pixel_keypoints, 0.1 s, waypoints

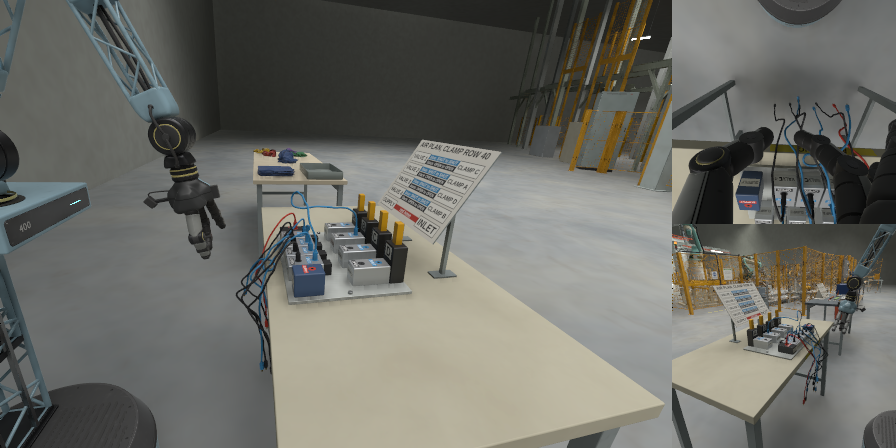R -337 57 798, 12 93 35, -24 -32 92, 26, tips 0 -26 176, 30 125 157, 0 23 178, -30 123 159. Base. Camera 1309, 5 -94 -32

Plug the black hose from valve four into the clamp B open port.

R357498501369567508371557499t500499500m500501499r500503497 B500500500
